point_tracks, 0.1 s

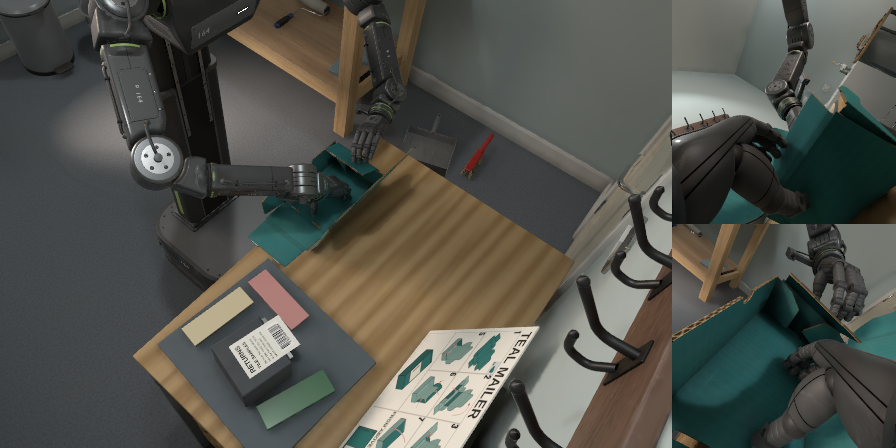R -22 -55 1287, -5 55 83, 71 -57 42, 75, tips 13 -4 104, 18 83 105, 3 84 105, -10 83 102, -24 83 88. L 64 -163 1298, -15 98 14, 40 -7 91, 54, tips 12 -8 105, 18 -77 105, 3 -71 105, -11 -71 103, -23 -74 92. Base. Camera 1868, 7 -56 -83
0: (328.0, 170.5, 1.186)
1: (312.1, 211.6, 1.267)
2: (339.4, 190.7, 1.306)
3: (0.013, -0.004, 0.104)
4: (0.018, 0.083, 0.105)
5: (0.003, 0.084, 0.105)
6: (-0.010, 0.083, 0.102)
7: (-0.024, 0.083, 0.088)
10: (368.0, 110.0, 1.281)
11: (365.7, 158.9, 1.332)
12: (355.2, 157.5, 1.264)
13: (0.012, -0.008, 0.105)
14: (0.018, -0.077, 0.105)
15: (0.003, -0.071, 0.105)
16: (-0.011, -0.071, 0.103)
17: (-0.023, -0.074, 0.092)
base: (0.000, 0.000, 0.000)

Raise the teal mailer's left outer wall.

0: (328.0, 172.6, 1.194)
1: (313.4, 211.8, 1.276)
2: (336.2, 194.6, 1.311)
3: (0.013, 0.000, 0.105)
5: (0.003, 0.075, 0.107)
6: (-0.010, 0.084, 0.102)
7: (-0.023, 0.083, 0.088)
10: (368.3, 110.8, 1.282)
11: (365.8, 159.5, 1.331)
12: (355.9, 158.5, 1.267)
14: (0.018, -0.068, 0.105)
16: (-0.011, -0.072, 0.103)
